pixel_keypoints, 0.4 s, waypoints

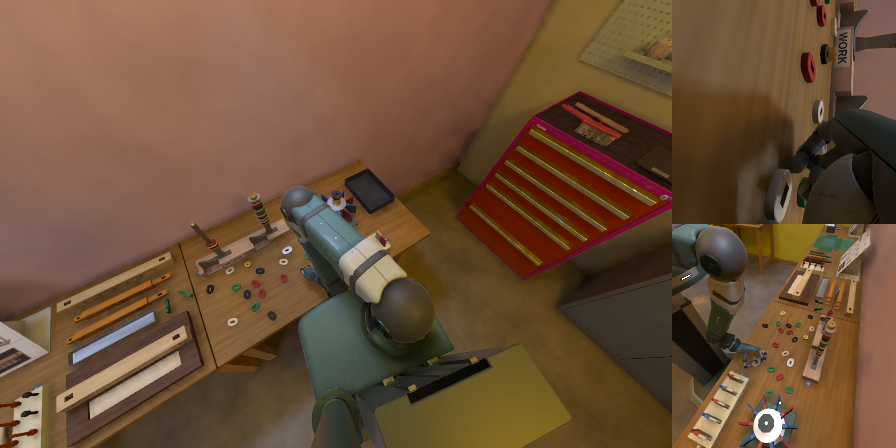R -84 199 1030, 12 -11 99, -98 -16 10, 29, tips 16 16 107, 16 78 108, 7 43 74. Base. Camera 978, 0 -54 -84

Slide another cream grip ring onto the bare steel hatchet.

R475559506486574491476562505t500500500i500500500m500500500 B500500500
